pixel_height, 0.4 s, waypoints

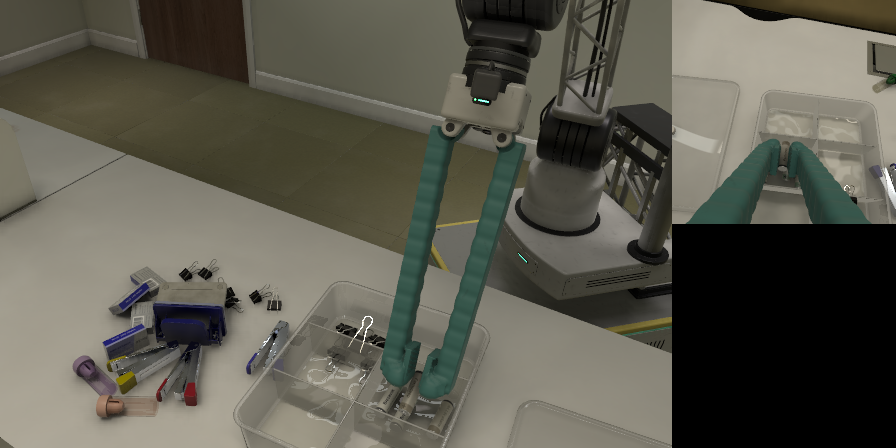R 91 511 461, -22 87 -44, -90 0 45, 11. Camera 592, 0 57 82, 100 0 0

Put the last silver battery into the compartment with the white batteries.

R417386050500500500496
